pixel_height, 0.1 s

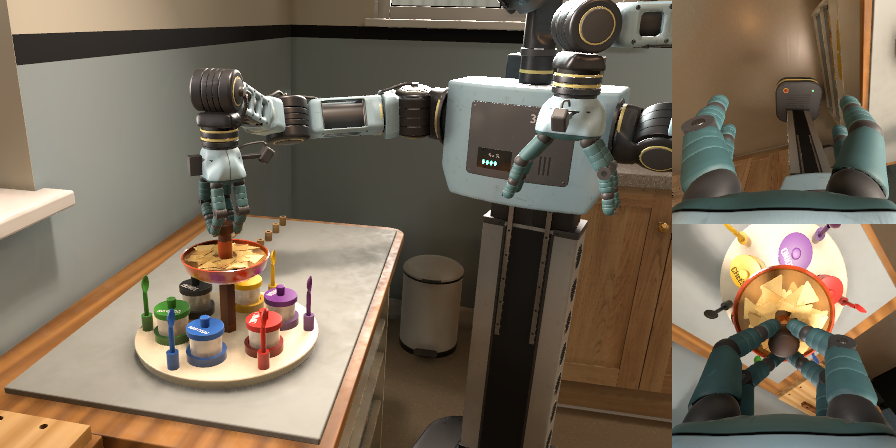R -180 334 943, 0 100 0, 51 0 -86, 5, tips 20 -11 130, 19 11 130, -19 9 129, -19 -6 129. L 314 227 796, 0 100 0, -85 0 52, 112, tips 19 66 131, 19 -66 131, -19 -66 131, -19 66 131. Base. Camera 561, 1 33 94, 100 -2 0

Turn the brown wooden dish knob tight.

R223223228500501500505t499483506i500512505m500514506r500484506 L560193335 B500500500
